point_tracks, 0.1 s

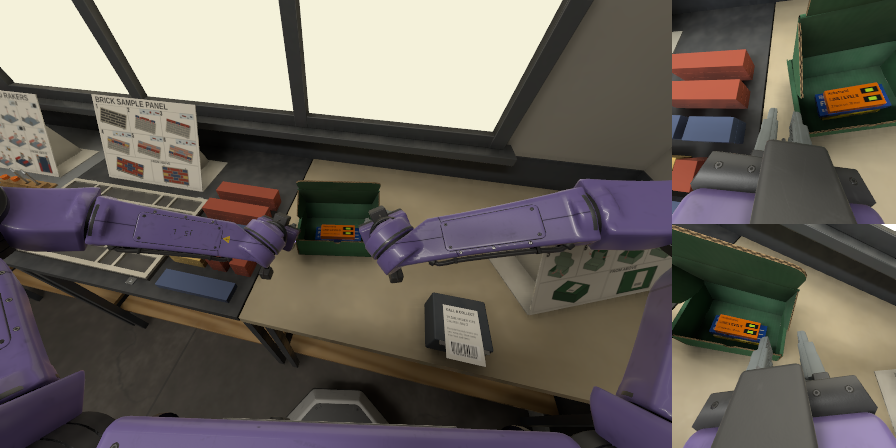R 103 -9 581, 5 -21 98, 91 -39 -13, 38. L -133 7 656, 5 -14 99, 93 38 1, 20. Base. Head 2 50. Camera 1424, 0 -65 -76
0: (385.5, 231.4, 0.464)
1: (366.4, 224.0, 0.585)
2: (389.0, 214.5, 0.577)
10: (272.9, 234.0, 0.537)
11: (293.1, 228.5, 0.656)
12: (279.4, 222.9, 0.656)
base: (0.000, 0.000, 0.000)
head: (0.030, 0.868)

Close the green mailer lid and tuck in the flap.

0: (386.4, 213.2, 0.436)
1: (366.2, 218.2, 0.558)
2: (388.5, 202.7, 0.553)
10: (267.1, 222.4, 0.539)
11: (288.1, 226.2, 0.657)
12: (277.0, 219.3, 0.660)
head: (0.029, 0.867)
